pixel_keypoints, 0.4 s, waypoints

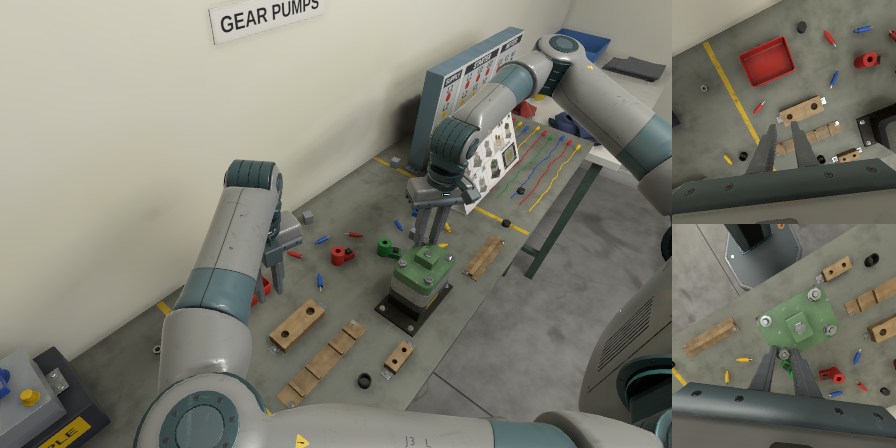R 206 34 877, -4 72 69, -98 12 -18, 27. L -129 129 736, -4 72 69, 83 -37 42, 27. Base. Camera 777, 4 -72 -69

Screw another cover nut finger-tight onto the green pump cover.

R600461500591511513586531487 L427536500 B500500500
